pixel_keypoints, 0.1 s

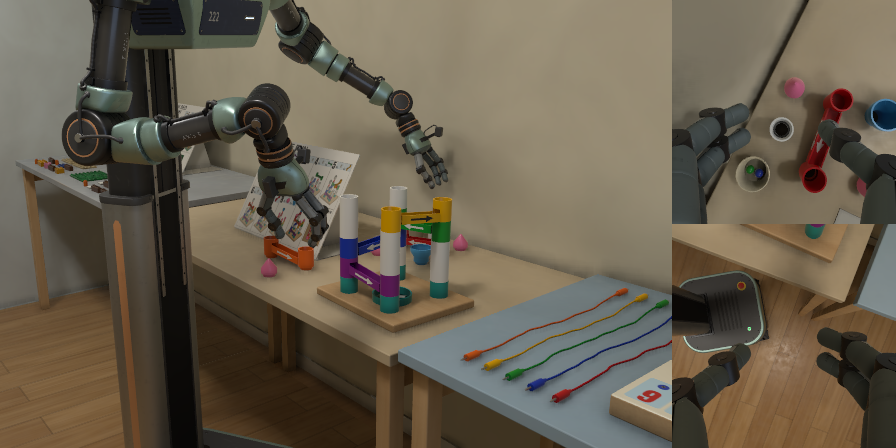R -69 16 1204, 19 82 54, 88 11 -47, 55, tips 0 -37 146, 12 35 147, -12 36 146. L 276 -120 1901, 44 90 -1, -49 24 -84, 57, tips 0 38 145, 12 -37 147, -12 -36 147. Base. Camera 566, -1 -96 -26

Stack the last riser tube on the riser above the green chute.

R445435503441519504480526502t500499500i500500500m500501500 L579383502i500500500m500500500
